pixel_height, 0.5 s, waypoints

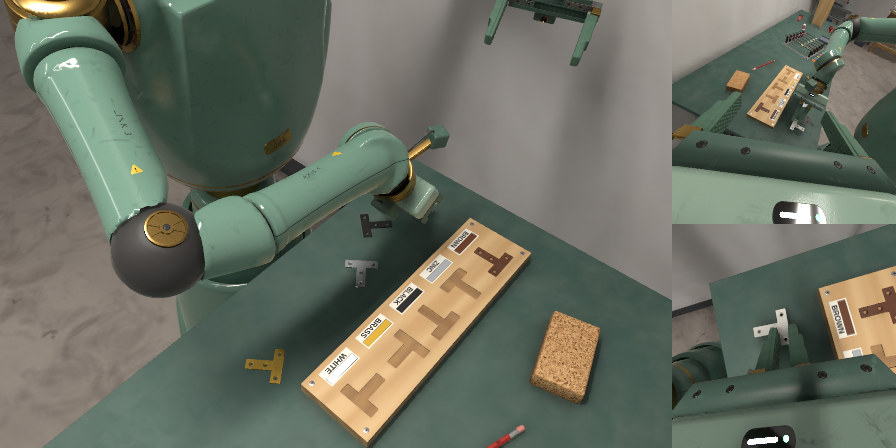R 132 632 619, 41 82 39, 70 -1 -71, 13. L 276 404 715, -40 40 -83, -91 -3 42, 110. Camera 676, 0 74 68, 100 0 0

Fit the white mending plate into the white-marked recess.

R399253064498565504495 L532043271
